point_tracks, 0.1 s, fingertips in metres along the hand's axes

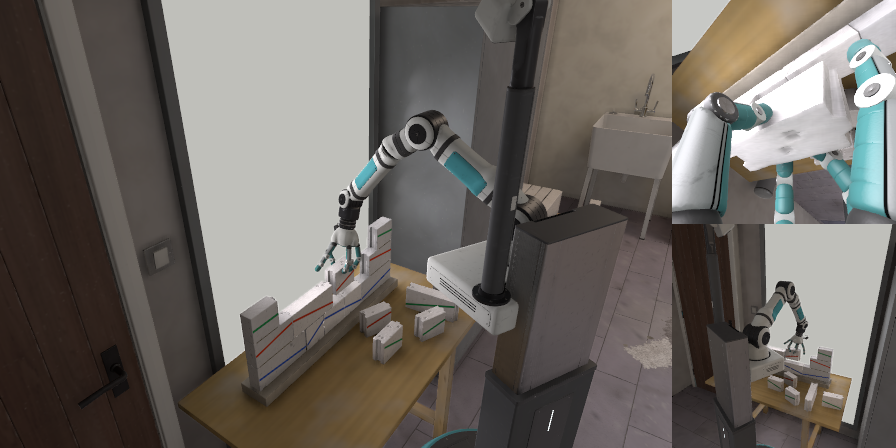R 19 156 1684, -13 96 23, 81 24 -53, 45, tips 0 -32 146, 89 -29 145, 17 25 145, -17 24 146, -100 -33 140. Base. Camera 1141, -3 -89 -45
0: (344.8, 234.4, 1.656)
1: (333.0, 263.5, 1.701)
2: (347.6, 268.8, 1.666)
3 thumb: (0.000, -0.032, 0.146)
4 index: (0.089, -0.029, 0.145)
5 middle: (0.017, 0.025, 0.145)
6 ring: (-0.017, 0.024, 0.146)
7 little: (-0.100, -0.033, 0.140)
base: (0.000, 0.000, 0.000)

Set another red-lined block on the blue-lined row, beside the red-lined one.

0: (344.8, 235.9, 1.655)
1: (334.5, 265.5, 1.697)
2: (345.7, 269.6, 1.671)
3 thumb: (0.000, -0.003, 0.130)
4 index: (0.090, -0.029, 0.145)
5 middle: (0.013, 0.003, 0.135)
6 ring: (-0.012, 0.001, 0.135)
7 little: (-0.101, -0.033, 0.140)
